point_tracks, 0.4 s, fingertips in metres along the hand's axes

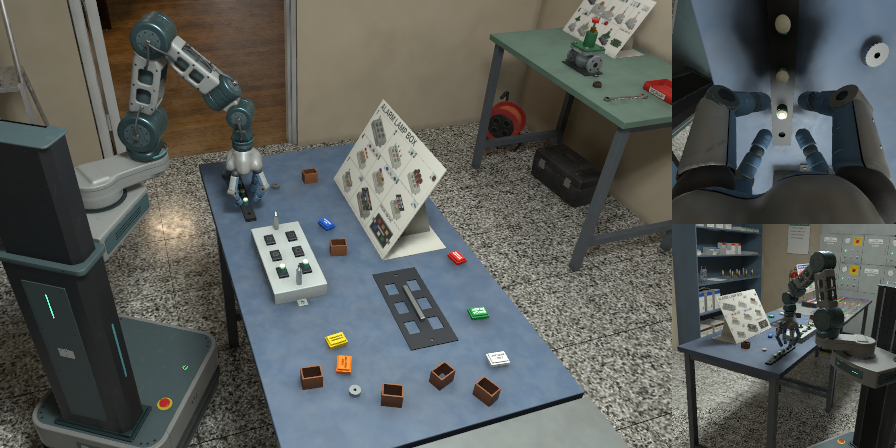R -266 -89 1766, -4 80 60, 90 29 -32, 52, tips 0 -35 157, 36 0 158, 0 36 158, -37 0 157. Base. Camera 1045, 3 -80 -60
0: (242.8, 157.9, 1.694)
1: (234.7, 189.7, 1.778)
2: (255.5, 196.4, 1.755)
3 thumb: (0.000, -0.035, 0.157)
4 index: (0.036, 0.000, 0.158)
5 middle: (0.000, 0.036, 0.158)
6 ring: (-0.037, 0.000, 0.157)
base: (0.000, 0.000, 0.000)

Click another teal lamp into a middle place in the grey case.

0: (242.0, 162.9, 1.702)
1: (239.0, 195.7, 1.781)
2: (249.9, 199.3, 1.768)
3 thumb: (0.000, -0.017, 0.157)
4 index: (0.018, 0.000, 0.158)
5 middle: (0.000, 0.017, 0.158)
6 ring: (-0.019, 0.000, 0.157)
